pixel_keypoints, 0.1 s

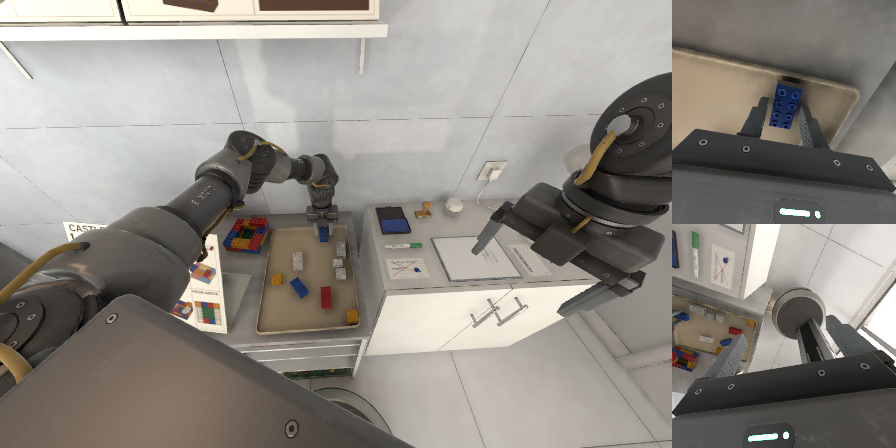R 263 71 320, 0 69 73, 60 58 -55, 110. L -48 30 870, 1 69 73, 100 -4 3, 42. Base. Camera 686, 0 -68 -73

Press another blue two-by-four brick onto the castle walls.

R751482499 L485478505495510505479511505 B500500500
